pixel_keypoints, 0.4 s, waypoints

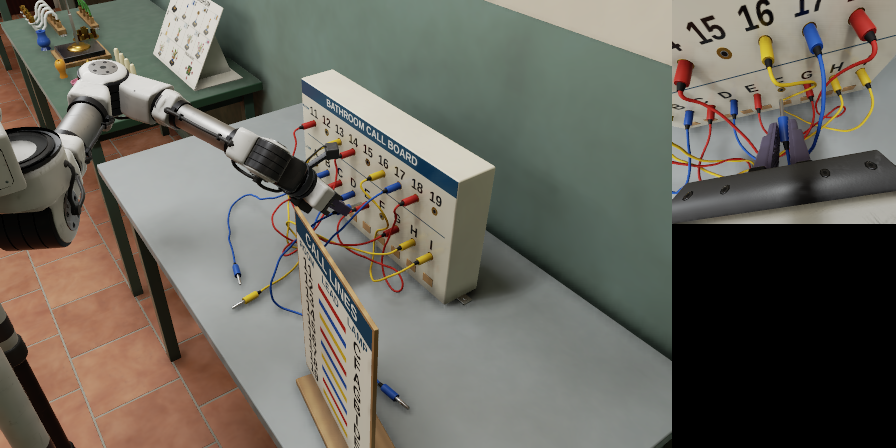R 10 -34 1244, 58 35 73, 55 50 -67, 13. Base. Camera 885, -2 -80 -60

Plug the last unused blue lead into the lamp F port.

R486465542517494536523500543
